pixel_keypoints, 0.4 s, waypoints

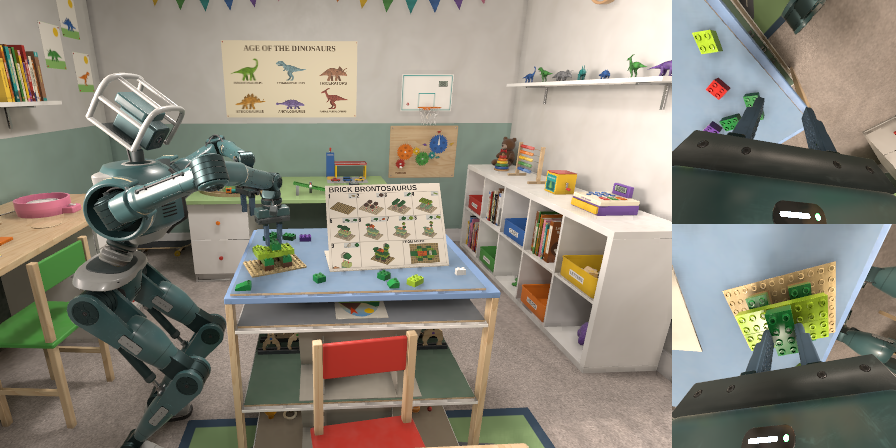R -215 59 1387, 0 95 31, -90 13 -41, 30. L -356 -53 1638, -1 95 31, -65 -24 72, 54. Base. Camera 584, 0 -95 -31

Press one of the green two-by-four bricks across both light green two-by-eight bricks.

R435482504440531500435532509 B500500500
